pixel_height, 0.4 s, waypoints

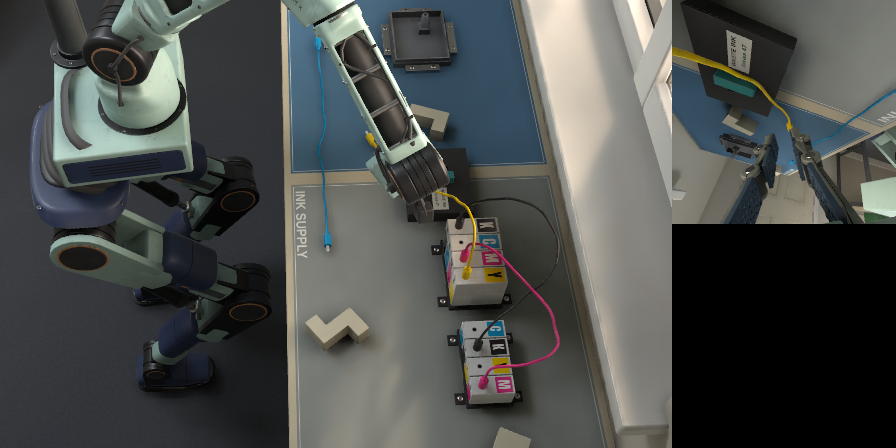R 91 1186 894, -7 73 68, -80 37 -48, 21. Base. Camera 1275, 0 84 54, 100 0 0

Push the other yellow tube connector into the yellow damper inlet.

R379134054490507544503 B500500500
